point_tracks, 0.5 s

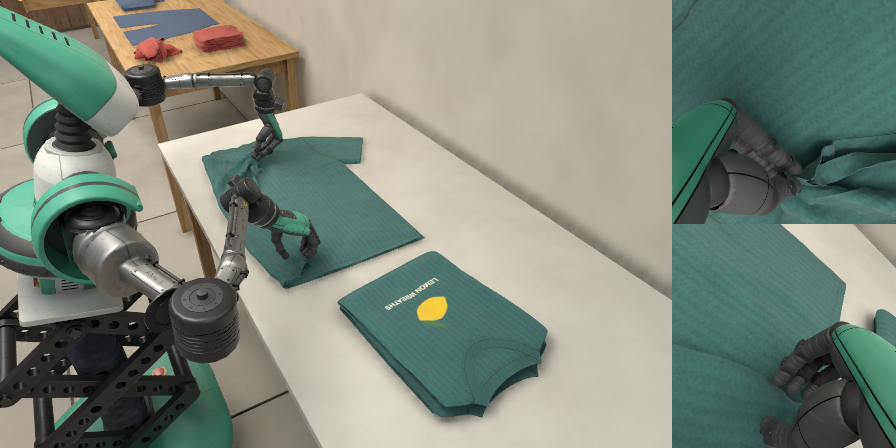R -95 62 1179, 4 80 60, 89 -30 35, 28, tips 15 25 124, 21 68 126, 4 68 125, -13 69 122, -27 71 109. L -233 -204 1530, -58 79 20, -67 -32 -67, 0, tips 14 -40 125, 21 -51 126, 4 -51 126, -13 -47 122, -28 -49 109. Base. Camera 793, -4 -80 -60
0: (288.8, 207.2, 1.107)
1: (283.8, 253.6, 1.170)
2: (303.1, 246.8, 1.187)
3: (0.015, 0.025, 0.124)
4: (0.021, 0.068, 0.126)
5: (0.004, 0.068, 0.125)
6: (-0.013, 0.069, 0.122)
7: (-0.027, 0.071, 0.109)
10: (279.1, 120.7, 1.506)
11: (253.8, 152.8, 1.523)
12: (259.0, 155.6, 1.537)
13: (0.014, -0.040, 0.125)
14: (0.021, -0.051, 0.126)
15: (0.004, -0.051, 0.126)
16: (-0.013, -0.047, 0.122)
17: (-0.028, -0.049, 0.109)
base: (0.000, 0.000, 0.000)

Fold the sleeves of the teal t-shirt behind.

0: (288.9, 211.7, 1.114)
1: (283.7, 257.6, 1.177)
2: (303.1, 250.8, 1.194)
10: (279.1, 120.8, 1.506)
11: (253.8, 152.9, 1.523)
12: (259.0, 155.7, 1.537)
13: (0.019, -0.077, 0.105)
14: (0.019, -0.029, 0.116)
15: (0.005, -0.041, 0.120)
17: (-0.027, -0.049, 0.109)
